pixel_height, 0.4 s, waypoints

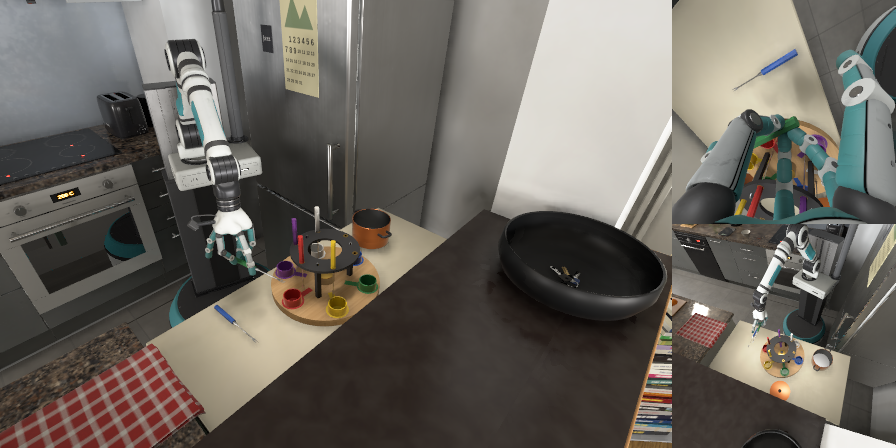R -274 643 800, 4 98 -18, 57 13 81, 9, tips 0 -12 146, 90 -29 145, 7 11 145, -7 10 146, -89 -29 145. Base. Camera 809, 0 55 83, 100 0 0

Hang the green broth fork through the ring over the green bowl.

R253227261480457523491t500523484i500500500m494483489r506481488l499500500 B500500500
